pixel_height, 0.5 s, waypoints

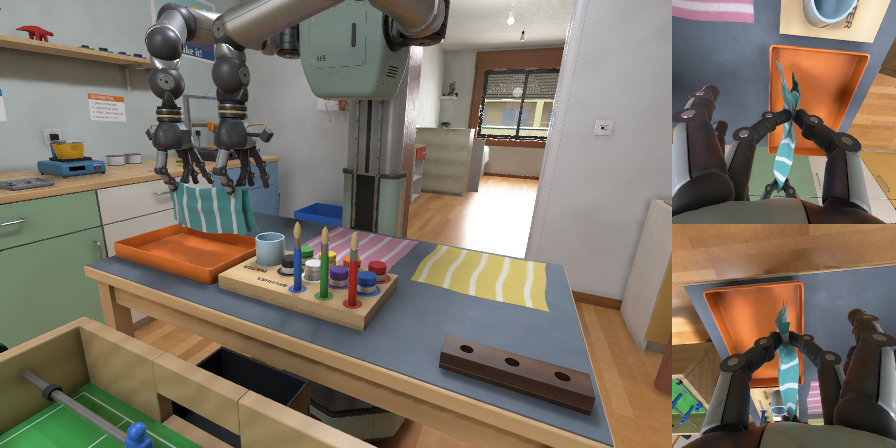R -390 166 869, 0 100 -1, 46 1 89, 1, tips 0 -10 146, 23 77 145, 0 8 148, -23 87 141. L -221 154 792, 0 100 -1, -45 -1 -89, 0, tips 0 19 144, 23 -78 145, 0 2 144, -23 -77 145. Base. Camera 318, 1 29 96, 100 -2 0

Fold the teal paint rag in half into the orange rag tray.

R178198114500500500499t500520490i500500500m500472484r500501498 L237201127t500487495i500499500m500517489r500499500 B500500500
